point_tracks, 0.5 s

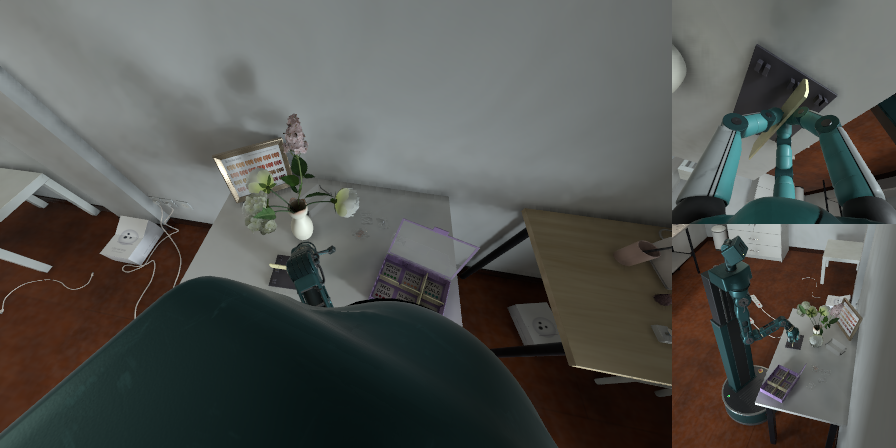R -121 162 790, -21 49 85, -14 84 -52, 0, tips 0 -10 152, 6 3 151, -5 3 151. Base. Head 38 58. Camera 809, 0 -53 -85
0: (303.6, 256.7, 0.688)
1: (301.3, 266.4, 0.795)
2: (300.0, 271.8, 0.784)
3: (0.000, -0.010, 0.152)
4: (0.006, 0.003, 0.151)
5: (-0.005, 0.003, 0.151)
base: (0.000, 0.000, 0.000)
head: (0.665, 1.013)

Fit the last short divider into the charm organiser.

0: (334.6, 259.2, 0.647)
1: (332.2, 265.2, 0.763)
2: (322.2, 276.4, 0.738)
3: (0.000, 0.017, 0.133)
4: (-0.024, -0.014, 0.124)
5: (0.024, -0.015, 0.123)
